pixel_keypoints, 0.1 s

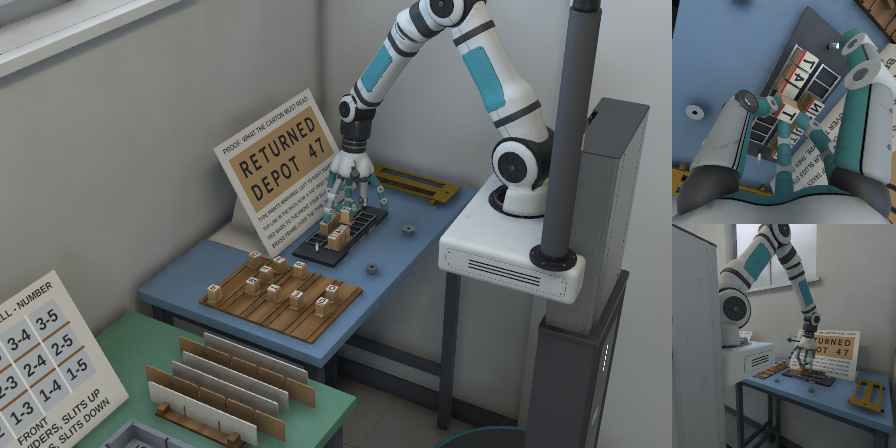R 30 -38 2252, -8 93 36, -62 -33 71, 19, tips 0 -17 146, 88 -29 145, 11 17 147, -9 13 146, -91 -30 144. Base. Camera 1220, -1 -86 -51

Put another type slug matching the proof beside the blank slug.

R517406503515477506509473501t500506497i501500500m494491494r503500499l501501501 B500500500
